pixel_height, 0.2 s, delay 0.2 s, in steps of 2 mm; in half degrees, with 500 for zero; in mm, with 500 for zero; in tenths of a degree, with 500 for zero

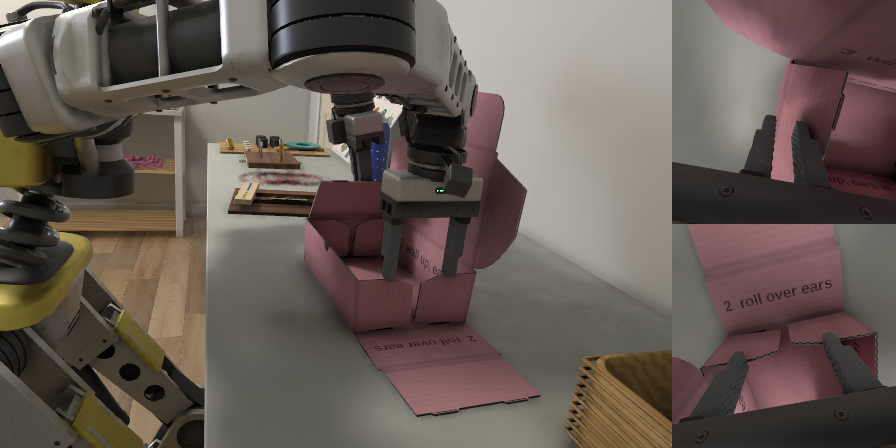R 124 233 584, 0 100 1, -95 0 -32, 73. L 60 184 815, 21 98 6, 31 -1 -95, 17. Base. Camera 1098, 2 30 95, 100 -8 0

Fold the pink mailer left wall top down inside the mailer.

R417279425499500502502 L362205440507501484562 B500500500
